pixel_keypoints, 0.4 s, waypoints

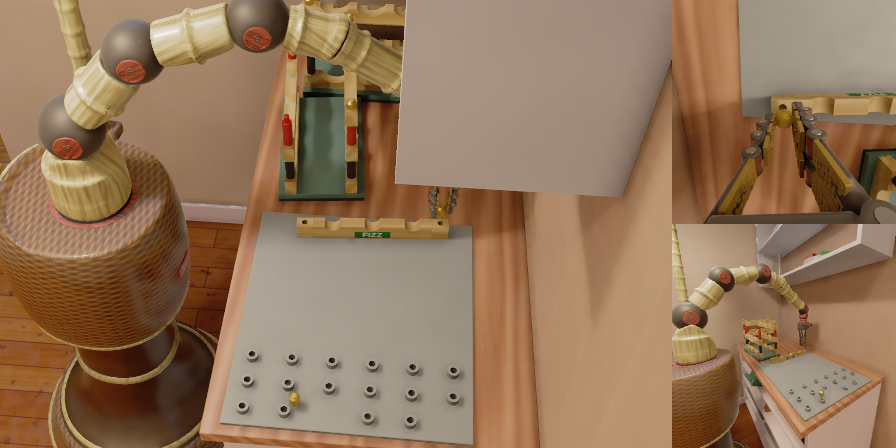R 226 -41 1855, 0 66 75, -100 1 0, 20. Base. Camera 1484, -1 -65 -76

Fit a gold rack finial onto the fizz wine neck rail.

R610410505610468505601468505 B500500500
